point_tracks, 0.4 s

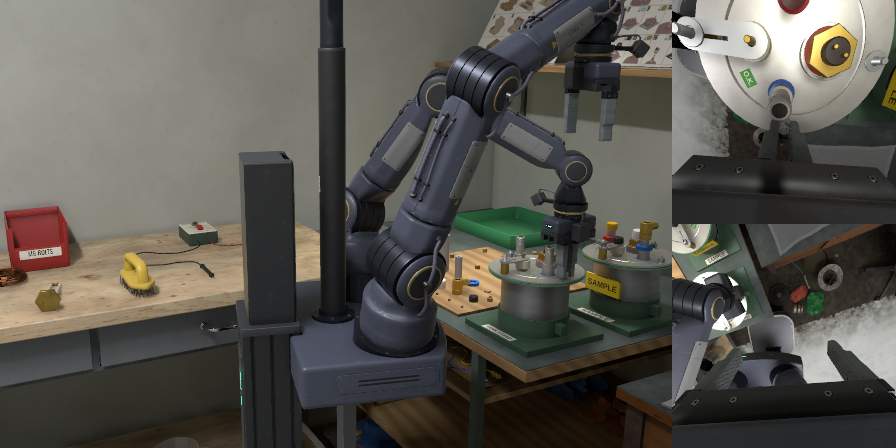R 456 -170 1311, 1 97 24, 20 24 -95, 110. L 492 101 1546, 1 97 25, 88 -12 45, 12. Base. Camera 655, -1 -97 -25
0: (591.5, 61.6, 1.282)
1: (568.1, 125.3, 1.373)
2: (605.9, 133.6, 1.249)
10: (568.6, 215.8, 1.516)
11: (570.0, 269.1, 1.553)
12: (558.9, 271.3, 1.538)
base: (0.000, 0.000, 0.000)

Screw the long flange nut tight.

0: (591.2, 61.6, 1.282)
1: (567.8, 125.3, 1.373)
2: (605.7, 133.5, 1.249)
10: (568.8, 215.8, 1.515)
11: (569.5, 270.8, 1.541)
12: (559.8, 269.5, 1.549)
